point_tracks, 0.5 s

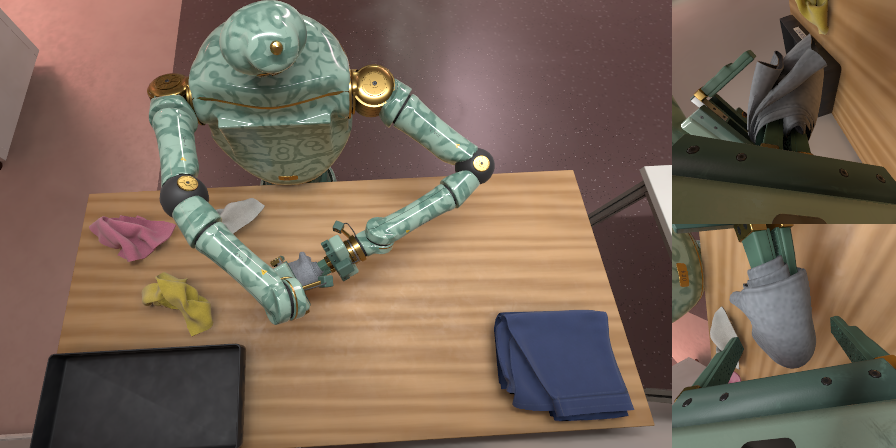R -106 140 916, -4 -2 100, 48 87 4, 110. L -73 132 920, -87 50 -2, 36 65 66, 5. Base. Camera 1108, 0 -36 -93
0: (287.0, 290.5, 0.796)
1: (278.1, 257.4, 0.913)
2: (304.2, 303.9, 0.918)
10: (347.7, 252.4, 0.922)
11: (307.1, 279.8, 0.928)
12: (303.0, 274.2, 0.912)
base: (0.000, 0.000, 0.000)

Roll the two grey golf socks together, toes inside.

0: (287.1, 288.4, 0.811)
1: (278.7, 256.1, 0.929)
2: (304.5, 301.8, 0.933)
10: (347.6, 252.4, 0.923)
11: (306.6, 279.2, 0.927)
12: (303.3, 274.7, 0.913)
